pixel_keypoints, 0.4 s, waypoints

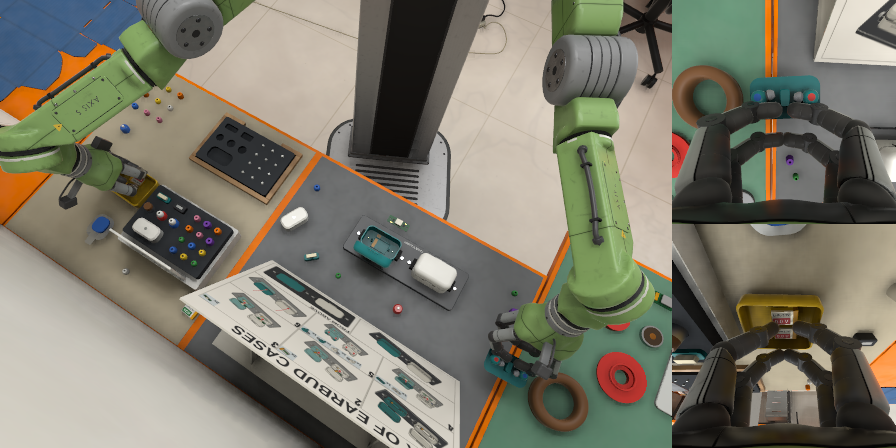R -423 -98 912, 17 7 98, -85 -49 19, 14, tips 18 -12 146, 18 17 146, -18 6 145, -18 -6 145. L 305 224 759, -17 58 80, -85 -49 18, 4, tips 19 10 131, 18 -10 131, -18 -6 130, -18 6 130. Base. Camera 853, 0 -35 -94

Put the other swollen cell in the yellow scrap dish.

R255411500304435499289422500t500494501i500501500m500512501r500488501 L713651500669687500680696501t500496498i503506497m500504498r500496497 B500500499
